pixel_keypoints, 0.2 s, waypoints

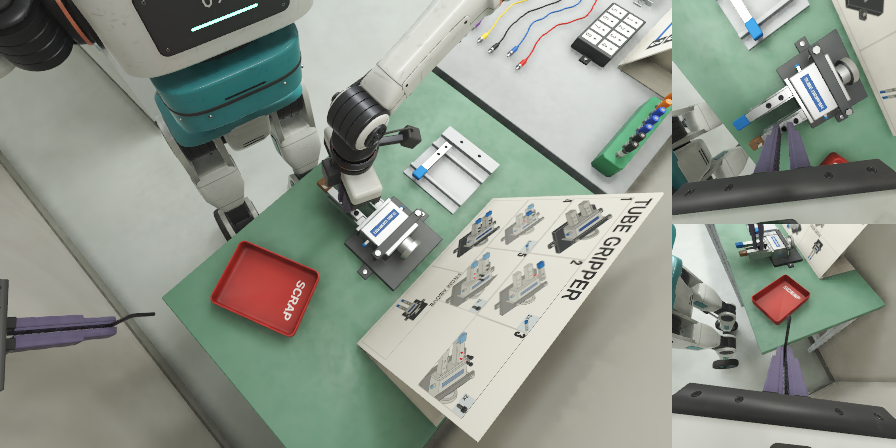R -342 153 533, 53 15 83, 25 91 -32, 4. L 21 -43 694, -3 34 94, 35 88 -31, 13. Base. Camera 703, 3 -34 -94

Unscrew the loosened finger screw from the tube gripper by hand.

R163666500269643499269663501 L514421500514480498506451502 B500500500
